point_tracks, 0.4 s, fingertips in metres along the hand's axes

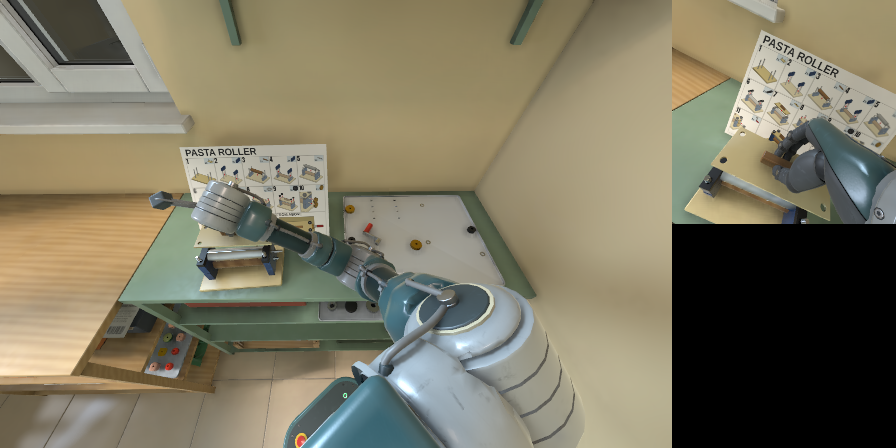R -267 12 578, -29 63 73, -6 -77 64, 9, tips 16 35 124, 24 58 125, 7 59 125, -10 43 56, -22 42 51. Base. Head -39 50. Camera 618, 0 -64 -77
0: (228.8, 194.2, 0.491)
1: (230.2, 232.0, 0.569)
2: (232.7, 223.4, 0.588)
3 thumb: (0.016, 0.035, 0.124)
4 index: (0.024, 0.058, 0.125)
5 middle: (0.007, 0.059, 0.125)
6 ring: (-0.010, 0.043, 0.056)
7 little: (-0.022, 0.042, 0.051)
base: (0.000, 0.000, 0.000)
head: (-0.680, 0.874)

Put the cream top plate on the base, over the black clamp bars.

0: (225.0, 198.7, 0.499)
1: (227.2, 234.1, 0.580)
2: (229.0, 228.1, 0.592)
3 thumb: (0.018, 0.057, 0.116)
4 index: (0.022, 0.048, 0.121)
5 middle: (0.006, 0.048, 0.120)
6 ring: (-0.011, 0.043, 0.056)
7 little: (-0.022, 0.042, 0.050)
